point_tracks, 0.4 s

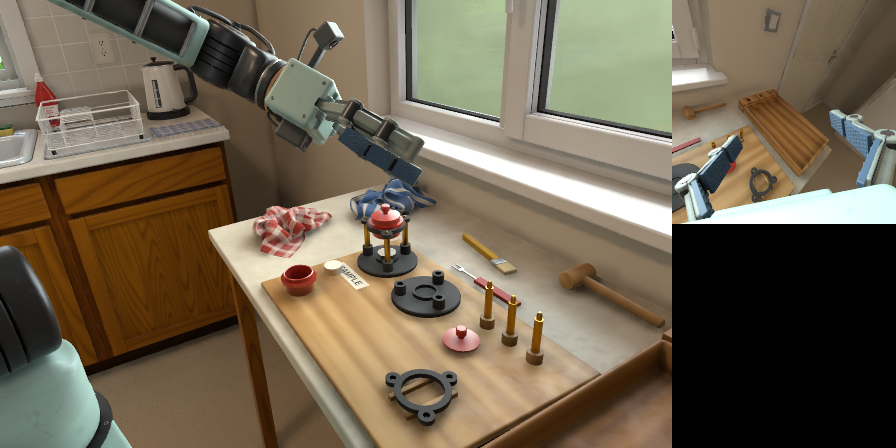R 93 -64 553, 84 51 -18, -16 -8 -98, 138. Camera 529, -8 -90 -42
0: (328.9, 116.5, 0.575)
1: (416.6, 178.5, 0.631)
2: (417.6, 150.7, 0.476)

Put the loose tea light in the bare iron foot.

0: (316.7, 101.5, 0.626)
1: (372.3, 166.2, 0.722)
2: (415.0, 140.7, 0.569)
